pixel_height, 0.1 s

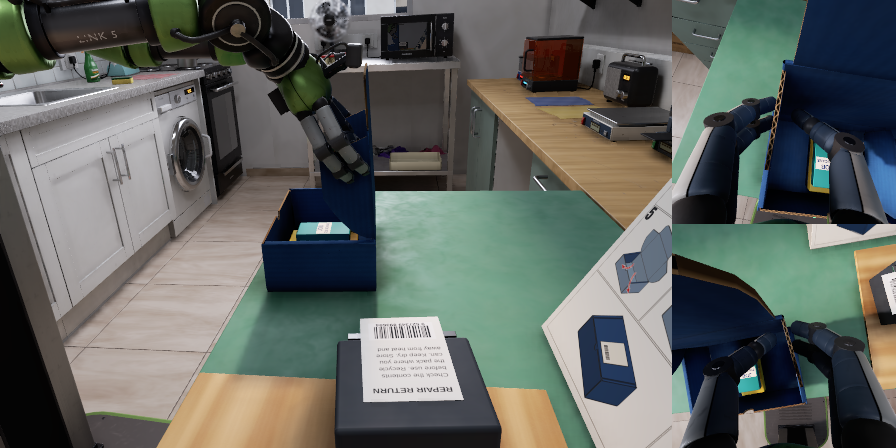R 15 171 608, 49 87 -9, -18 0 -98, 15, tips 0 -17 145, 12 16 147, -12 15 146. L 30 190 811, 68 73 -1, -1 0 -100, 15, tips 0 17 146, 12 -16 147, -12 -15 146. Base. Camera 351, -2 38 92, 100 5 0

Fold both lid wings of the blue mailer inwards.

R344164180500499498499t500500500i500499500m500497499 L349142160500498499497t500500500i500500500m500504499 B500500500
